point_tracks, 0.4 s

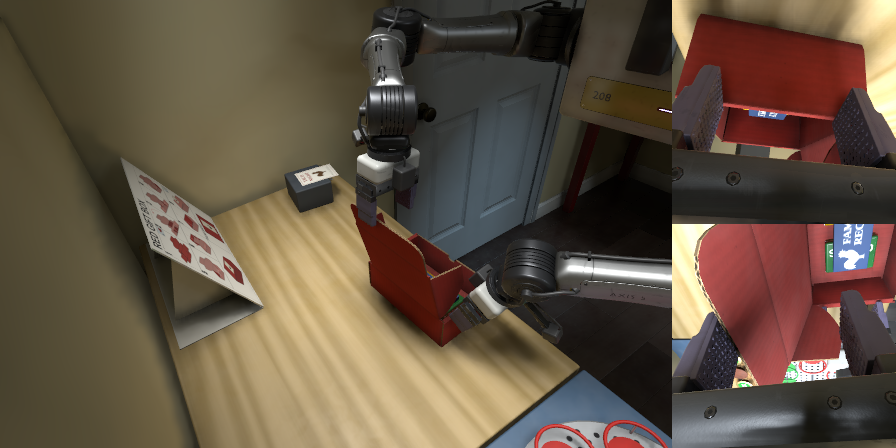R 88 -30 706, 3 82 58, 81 -36 46, 76. L 264 157 753, -16 50 85, -81 43 -41, 84. Base. Camera 694, -10 -78 -62
0: (388.2, 142.4, 0.637)
1: (364.0, 215.6, 0.684)
2: (405.3, 197.0, 0.728)
10: (510.1, 282.6, 0.651)
11: (457.0, 321.3, 0.732)
12: (493.9, 292.7, 0.774)
base: (0.000, 0.000, 0.000)

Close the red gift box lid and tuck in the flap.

0: (389.9, 142.9, 0.639)
1: (374.7, 211.8, 0.696)
2: (398.6, 200.9, 0.721)
10: (510.4, 284.5, 0.658)
11: (458.7, 323.5, 0.739)
12: (495.3, 295.1, 0.781)
